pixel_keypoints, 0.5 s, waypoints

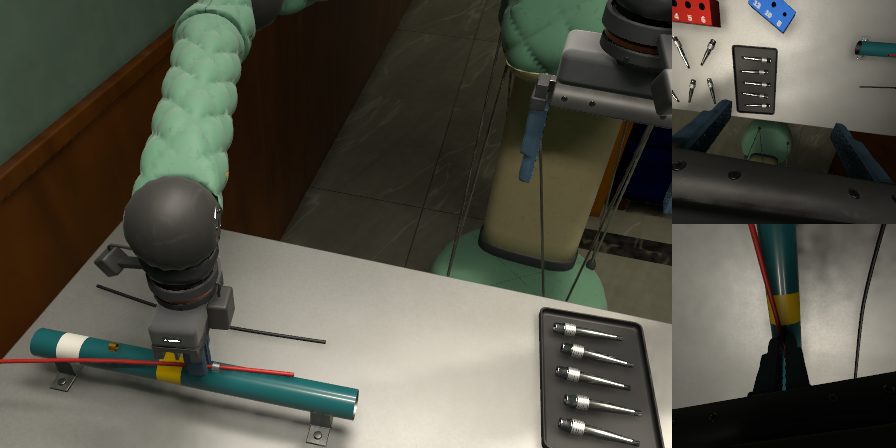R -157 157 712, -3 76 65, 8 -65 76, 5. L 228 -37 539, 0 76 65, -93 -24 28, 110. Camera 1515, 1 -76 -65

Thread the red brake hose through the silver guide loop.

R349585491356721479367669505 L805241500
